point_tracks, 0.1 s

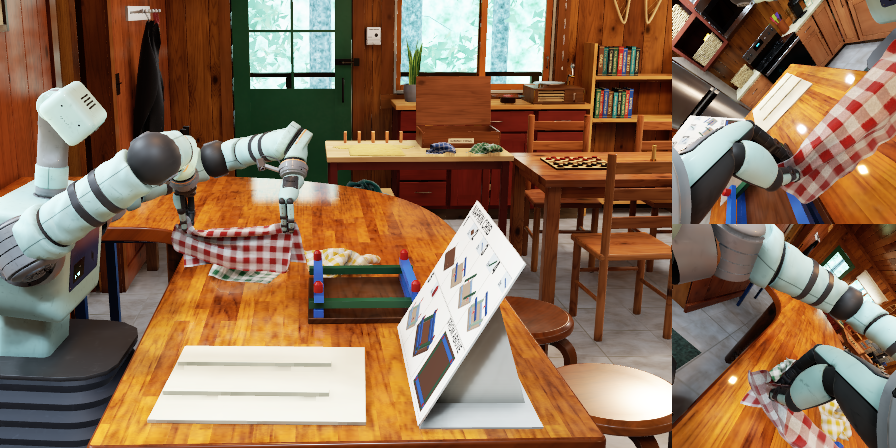R -332 3 1889, 1 97 24, 5 -24 97, 0, tips 14 34 104, 14 46 104, 3 40 106. L -108 8 1884, 0 97 24, -1 -24 97, 0, tips 12 -29 105, 18 -41 105, 3 -41 106. Base. Camera 1626, 0 -97 -24
0: (182.0, 170.9, 1.860)
1: (183.7, 225.6, 1.879)
2: (185.6, 223.4, 1.899)
3: (0.014, 0.034, 0.104)
4: (0.014, 0.046, 0.104)
5: (0.003, 0.040, 0.106)
10: (285.5, 173.0, 1.855)
11: (286.4, 225.5, 1.894)
12: (285.9, 227.8, 1.874)
13: (0.012, -0.029, 0.105)
14: (0.018, -0.041, 0.105)
15: (0.003, -0.041, 0.106)
base: (0.000, 0.000, 0.000)

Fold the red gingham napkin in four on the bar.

0: (182.0, 176.6, 1.858)
1: (183.6, 231.3, 1.877)
2: (185.6, 229.1, 1.896)
3: (0.016, 0.060, 0.091)
4: (0.016, 0.032, 0.098)
5: (0.004, 0.028, 0.099)
10: (285.6, 179.0, 1.852)
11: (286.5, 231.5, 1.891)
12: (286.0, 233.8, 1.872)
13: (0.016, -0.060, 0.090)
14: (0.015, -0.021, 0.094)
15: (0.004, -0.030, 0.100)
